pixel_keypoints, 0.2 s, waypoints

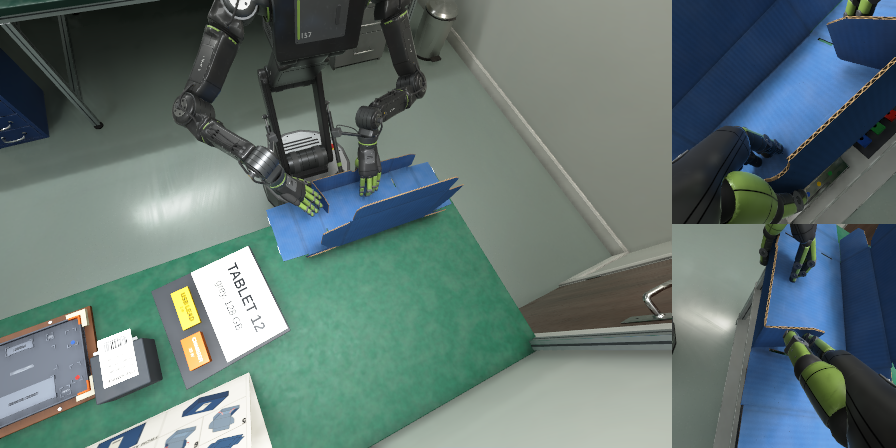R -154 -79 957, -36 35 87, 93 16 32, 31, tips 55 104 74, 28 145 95, 4 154 102, -17 140 103, -39 123 85. L 82 -162 1080, -13 30 95, -22 -94 27, 52, tips 24 -41 125, 21 -106 124, 5 -110 122, -12 -107 122, -28 -104 103. Base. Camera 1740, 10 -38 -92

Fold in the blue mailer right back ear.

R452452480435471485448477481t500500500i499498502m500500500r500505494l500500500 L530411516520421512523442520t500495498i500500501m500511504r500500500l500499500 B500500500
